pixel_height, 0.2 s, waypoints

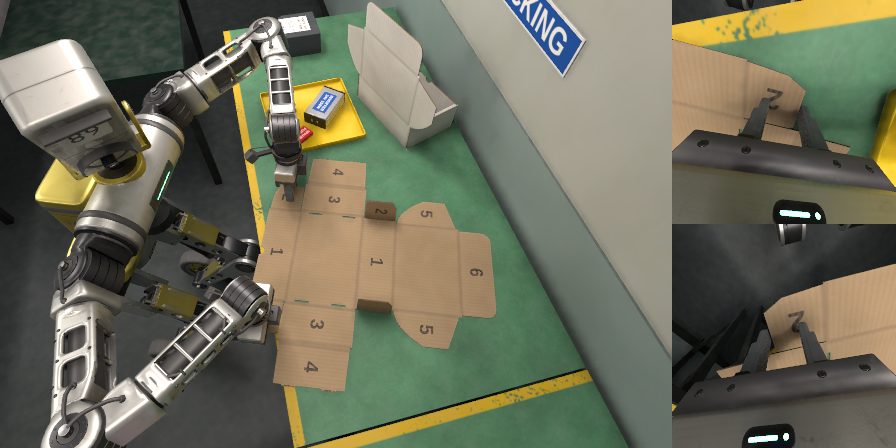R -149 868 257, 1 100 9, 10 -9 99, 40. L -111 867 609, -1 100 -8, 11 8 99, 40. Base. Camera 881, 0 86 50, 100 -1 0

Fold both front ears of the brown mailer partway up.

R265320014500500500501 L290192014500500500499 B500500500
